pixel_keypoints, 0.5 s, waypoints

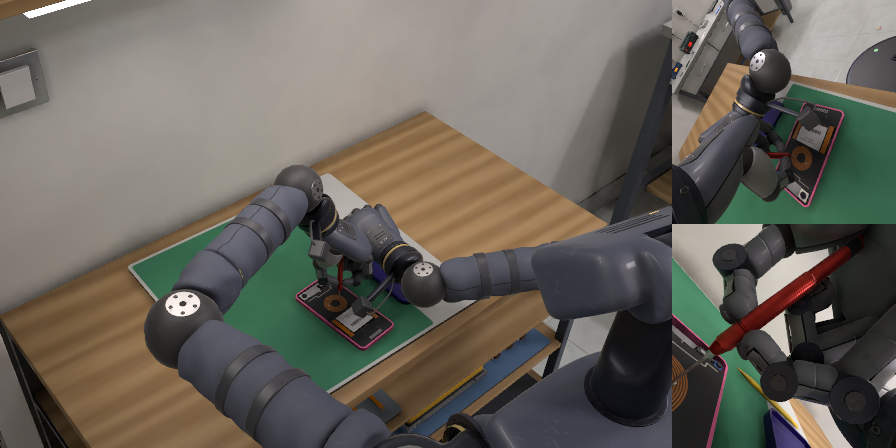R 22 14 1440, -27 -1 96, -50 -85 -15, 0, tips 35 65 102, 21 42 64, 5 40 64, -10 38 59, -22 38 55. L 5 102 1326, -22 72 66, -96 -2 -29, 0, tips 18 -36 107, 18 -57 108, 6 -45 63, -11 -43 56, -22 -42 51. Base. Camera 1796, 2 -75 -66

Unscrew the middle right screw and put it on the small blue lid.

R532512500t500500500i500500501m500500500r500500500l500500500 L518513497496587499507588498t500494497i501505498m500500500r500500500l500500500 B500500500
